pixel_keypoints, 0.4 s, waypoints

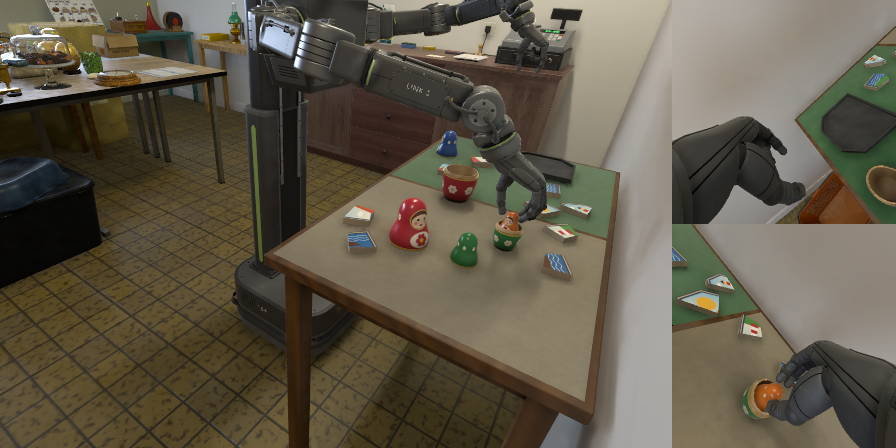R 326 -23 713, -5 86 51, 94 21 -27, 23, tips 13 21 104, 17 56 105, 3 58 105, -10 51 102, -24 53 92. L 573 -464 1156, -5 86 51, -81 -33 48, 26, tips 13 -13 105, 12 -66 105, 5 -36 62, -8 -34 55, -18 -33 50. Base. Camera 1205, 5 -86 -51

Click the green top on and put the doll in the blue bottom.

R665373422622467438671482419t500482500i500520500m500518500r500525500l500523500 L703199500683265498696267502t500500500i500499500m500500500r500500500l500500499 B500500500
